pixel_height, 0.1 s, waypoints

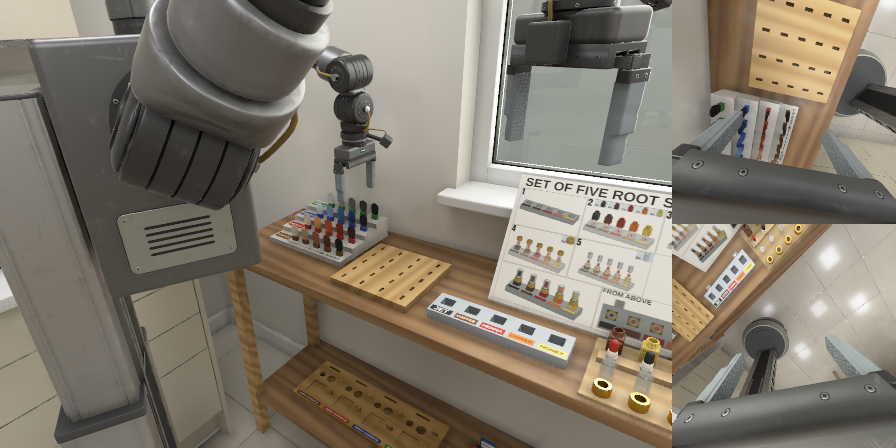R 226 113 436, 0 100 0, 38 0 -92, 110. L 32 367 1024, 0 100 0, -65 0 -76, 110. Base. Camera 584, -2 41 91, 100 6 0

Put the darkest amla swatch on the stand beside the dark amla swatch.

done
